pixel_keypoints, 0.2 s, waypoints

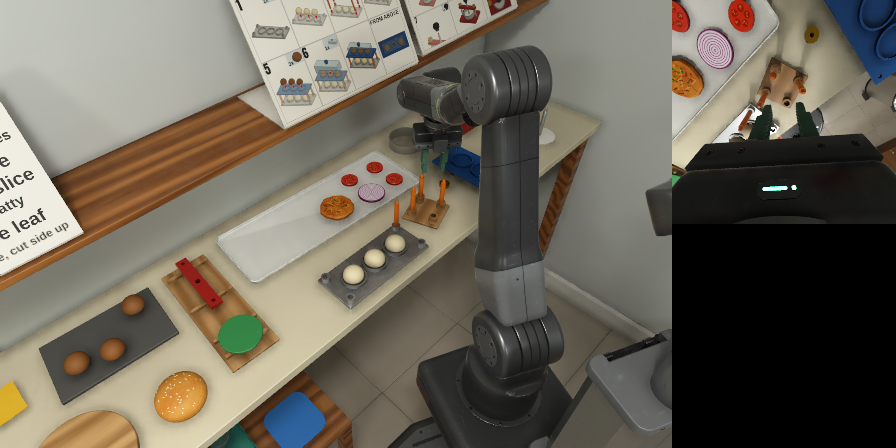R 244 -145 1236, 5 70 72, 100 -8 1, 34. Base. Camera 935, -5 -71 -70

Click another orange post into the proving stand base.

R611352509595413507616410507 B500500500
